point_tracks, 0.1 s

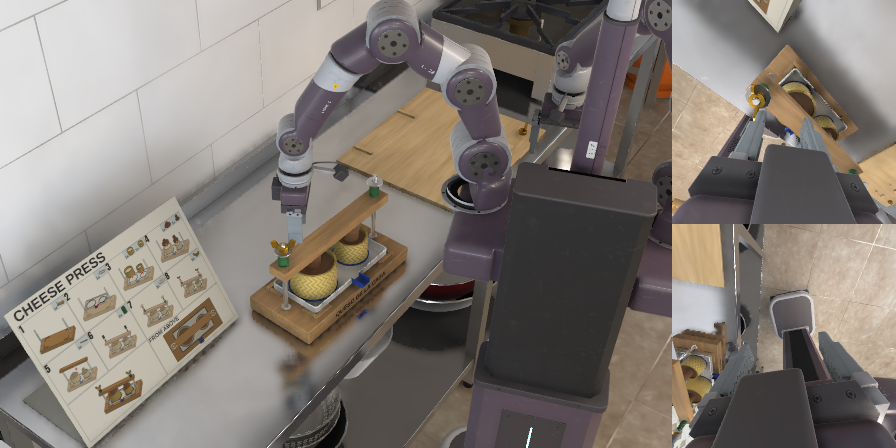R 470 -157 1845, 0 77 64, 96 18 -21, 94. L -78 7 1753, -1 77 64, 8 -64 77, 50. Base. Camera 1361, 0 -77 -64
0: (566.4, 100.4, 1.768)
1: (529.7, 144.7, 1.857)
2: (584.2, 153.4, 1.832)
10: (294.7, 178.9, 1.676)
11: (298.0, 215.7, 1.779)
12: (294.1, 237.9, 1.726)
base: (0.000, 0.000, 0.000)

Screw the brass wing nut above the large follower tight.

0: (566.5, 100.4, 1.768)
1: (529.7, 144.7, 1.857)
2: (584.2, 153.4, 1.832)
10: (290.1, 186.2, 1.658)
11: (292.5, 222.9, 1.761)
12: (292.0, 245.7, 1.707)
